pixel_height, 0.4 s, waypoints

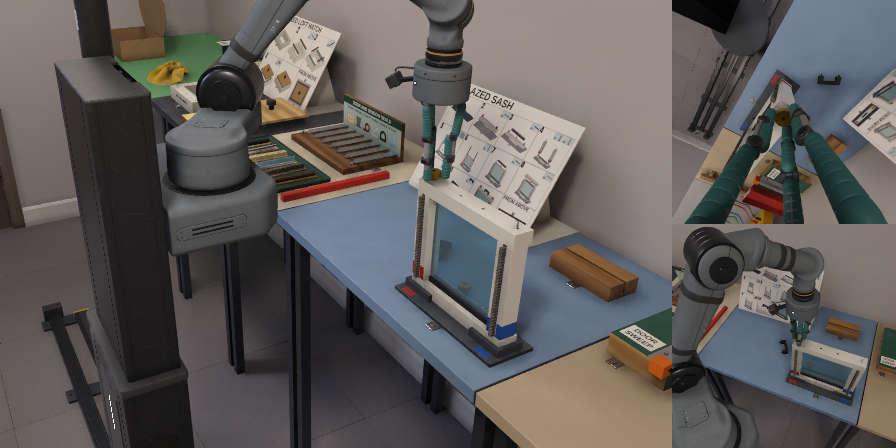R 188 508 1218, 0 100 0, -30 0 96, 26. Base. Camera 769, 1 45 89, 100 -1 0

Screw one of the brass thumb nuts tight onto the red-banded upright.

R434169261500603500496 B500500500
